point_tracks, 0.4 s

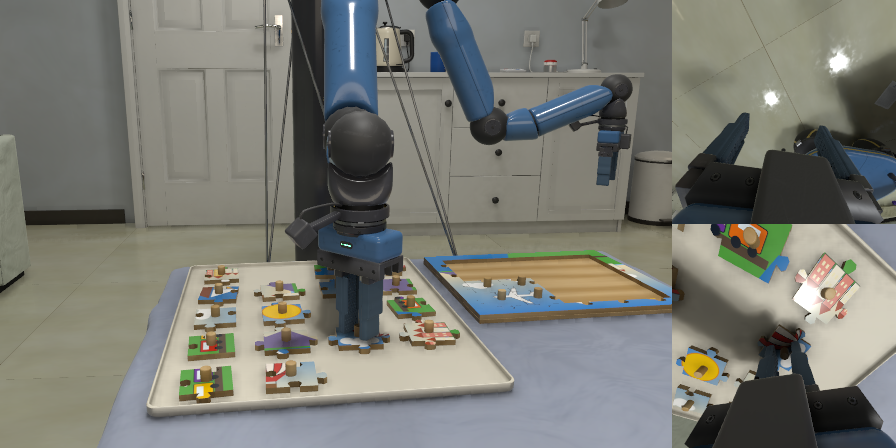R 28 125 742, 0 97 23, 76 15 -63, 22. L 700 -119 1548, 0 97 24, -53 20 -82, 94. Base. Camera 322, 0 -97 -24
0: (358.8, 229.6, 0.714)
1: (344.8, 319.2, 0.755)
2: (371.4, 327.9, 0.729)
10: (610.4, 130.2, 1.520)
11: (601.6, 180.0, 1.501)
12: (608.7, 174.0, 1.595)
base: (0.000, 0.000, 0.000)

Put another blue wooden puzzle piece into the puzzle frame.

0: (358.7, 229.7, 0.714)
1: (351.6, 321.5, 0.748)
2: (364.3, 325.6, 0.735)
